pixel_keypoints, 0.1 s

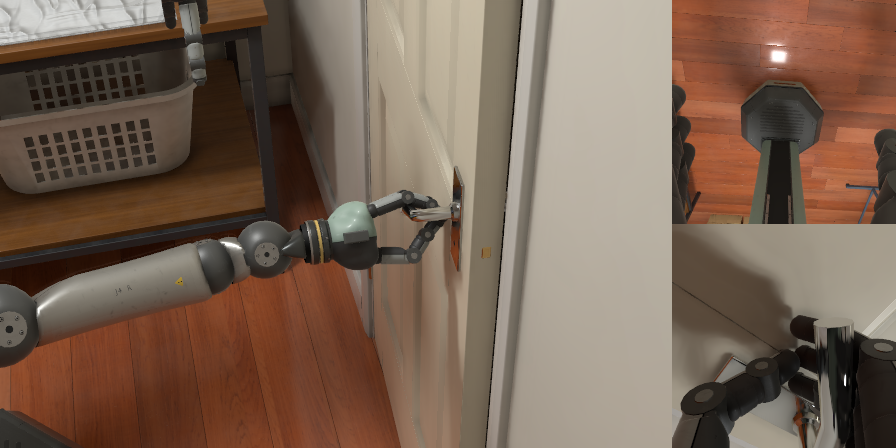R 134 0 1516, 98 -15 12, -15 -99 -1, 0, tips 0 1 139, 23 13 146, 0 15 146, -23 9 145. L -199 -250 1548, 4 75 67, 21 64 -73, 126, tips 0 76 145, 23 -74 147, 0 -74 147, -23 -74 147. Camera 1974, -4 -75 -66

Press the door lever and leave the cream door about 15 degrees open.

R491522501579520500577493499t500492503i500499500m500499500r500504501 L345126499363273499350190499
